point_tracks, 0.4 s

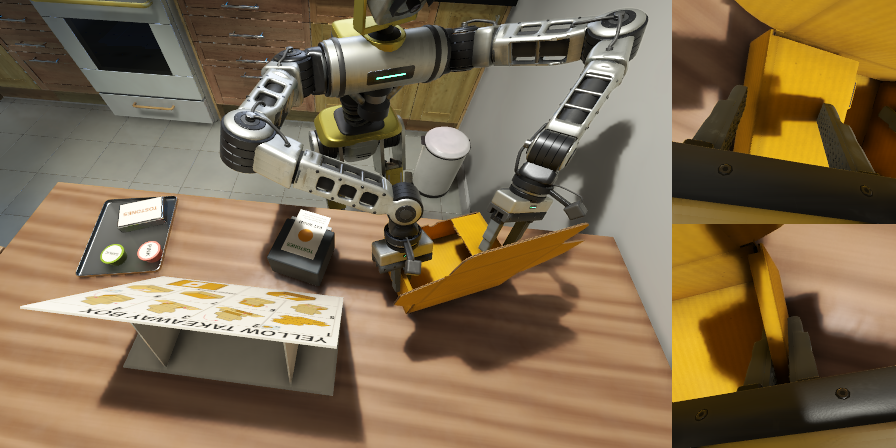R 141 131 654, 10 80 59, -96 24 -16, 9. L 346 45 642, -18 84 51, -92 5 -40, 64. Base. Camera 660, 1 -53 -85
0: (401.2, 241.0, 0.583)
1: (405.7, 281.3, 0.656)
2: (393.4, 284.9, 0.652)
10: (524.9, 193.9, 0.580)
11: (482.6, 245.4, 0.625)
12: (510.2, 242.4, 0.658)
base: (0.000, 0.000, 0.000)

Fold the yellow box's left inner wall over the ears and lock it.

0: (401.4, 242.0, 0.587)
1: (404.0, 282.3, 0.660)
2: (395.5, 284.8, 0.657)
10: (508.6, 203.7, 0.596)
11: (474.4, 253.6, 0.655)
12: (505.8, 246.7, 0.675)
